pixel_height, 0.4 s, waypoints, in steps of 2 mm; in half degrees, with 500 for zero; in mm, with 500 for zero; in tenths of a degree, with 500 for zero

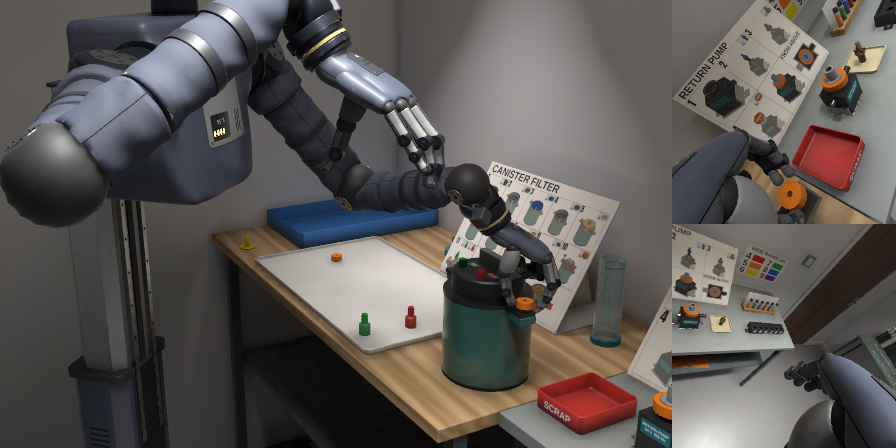R 48 216 865, 0 100 0, 95 0 -31, 96, tips 15 -12 123, 21 106 124, 4 106 125, -13 107 122, -28 104 102. L 317 541 1251, 0 100 -1, -99 0 13, 32, tips 15 -24 124, 24 -71 125, 6 -70 125, -10 -40 66, -21 -39 60. Base. Camera 1578, 0 31 95, 100 1 0

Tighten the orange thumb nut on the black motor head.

R380170681 L525300518501432501490t501491498i500502500m500504500r500500498l500500498 B500500500
